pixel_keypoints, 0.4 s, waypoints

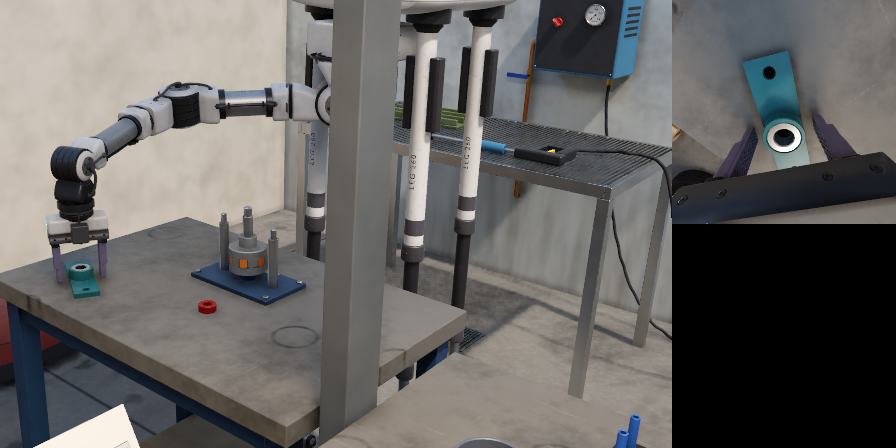R -508 97 1586, -4 94 33, 92 -10 39, 72. Base. Camera 651, 4 -94 -33

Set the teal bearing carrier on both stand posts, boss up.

R243488500232575505262570496
